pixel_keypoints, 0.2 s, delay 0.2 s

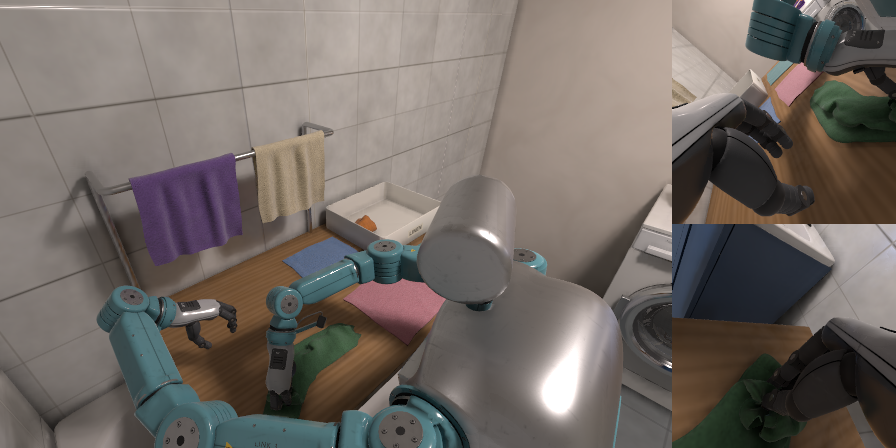R -113 396 753, 1 86 50, -13 50 -85, 1, tips 16 35 125, 21 50 125, 4 51 126. L -272 260 778, 20 76 62, -76 52 -39, 46, tips 15 -16 124, 21 -77 125, 4 -77 125. Base. Camera 762, -1 -86 -51

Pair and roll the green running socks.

R444708504451745520445783471t499484498i500528502m500523500 L360618500370680498397649502t500500500i500499500
